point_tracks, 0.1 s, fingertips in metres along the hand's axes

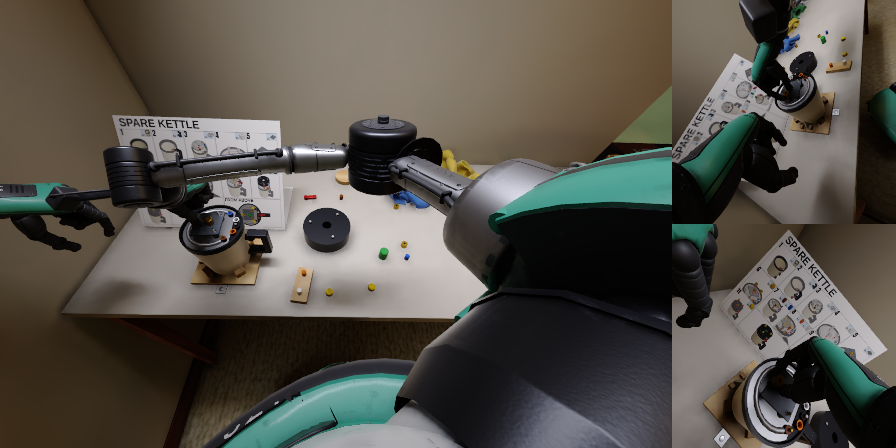R -307 -13 510, -2 62 79, -30 -75 58, 0, tips 4 36 125, 27 55 126, 7 45 70, -10 41 62, -22 40 56. L -458 26 438, -4 63 78, -75 49 -43, 22, tips 15 -21 124, 15 -73 125, 6 -43 74, -10 -40 66, -21 -39 60. Base. Head -32 48. Camera 567, 3 -63 -77
0: (162.9, 173.9, 0.416)
1: (193.4, 220.5, 0.504)
2: (193.9, 213.7, 0.516)
3 thumb: (0.004, 0.036, 0.125)
4 index: (0.027, 0.055, 0.126)
5 middle: (0.007, 0.045, 0.070)
6 ring: (-0.010, 0.041, 0.062)
7 little: (-0.022, 0.040, 0.056)
10: (26.0, 189.5, 0.345)
11: (75.6, 243.1, 0.429)
12: (102.8, 231.3, 0.447)
13 thumb: (0.015, -0.021, 0.124)
14 index: (0.015, -0.073, 0.125)
15 middle: (0.006, -0.043, 0.074)
16 ring: (-0.010, -0.040, 0.066)
17 little: (-0.021, -0.039, 0.060)
base: (0.000, 0.000, 0.000)
head: (-0.558, 0.838)

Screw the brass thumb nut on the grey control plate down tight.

0: (163.1, 174.1, 0.416)
1: (193.6, 220.7, 0.504)
2: (194.1, 213.9, 0.516)
3 thumb: (0.013, 0.042, 0.124)
4 index: (0.022, 0.046, 0.123)
6 ring: (-0.010, 0.041, 0.061)
10: (26.2, 189.4, 0.345)
11: (75.6, 243.0, 0.429)
12: (103.0, 231.3, 0.447)
14 index: (0.015, -0.071, 0.126)
16 ring: (-0.010, -0.040, 0.065)
17 little: (-0.022, -0.040, 0.059)
